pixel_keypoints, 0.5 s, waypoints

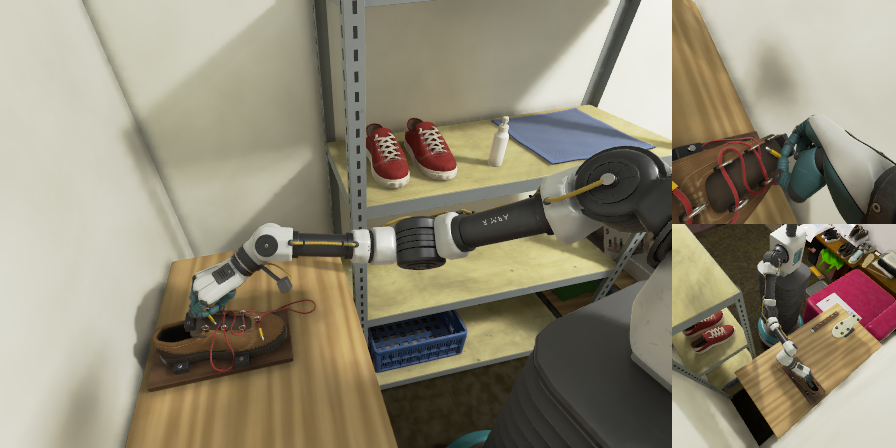R -290 202 763, -46 73 51, -64 13 -76, 0, tips 18 37 106, 19 51 107, 6 44 67, -10 42 60, -21 40 54. Base. Camera 734, -6 -78 -62

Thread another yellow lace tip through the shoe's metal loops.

R382585483373632494364632500t500502498i500499499m500500500r501500501l501499501 B500500501
